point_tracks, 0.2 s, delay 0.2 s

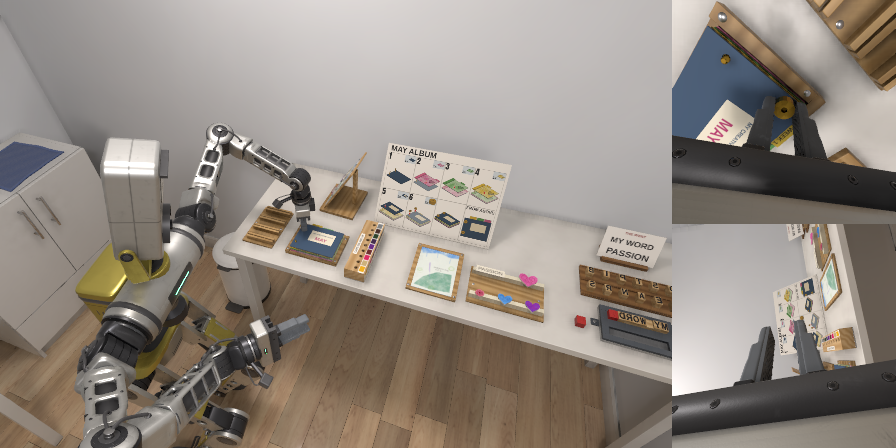R -78 240 964, 86 -31 39, 2 80 60, 23. L -116 4 1459, 2 71 71, -15 -70 70, 20. Base. Camera 1079, -2 -71 -70
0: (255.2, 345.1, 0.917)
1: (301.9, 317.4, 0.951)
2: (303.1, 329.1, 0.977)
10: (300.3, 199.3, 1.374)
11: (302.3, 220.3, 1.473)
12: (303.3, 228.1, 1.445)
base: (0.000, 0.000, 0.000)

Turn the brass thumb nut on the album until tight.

0: (255.2, 345.1, 0.917)
1: (301.9, 317.5, 0.951)
2: (303.1, 329.2, 0.977)
10: (300.4, 199.3, 1.374)
11: (300.6, 219.3, 1.477)
12: (305.4, 229.3, 1.440)
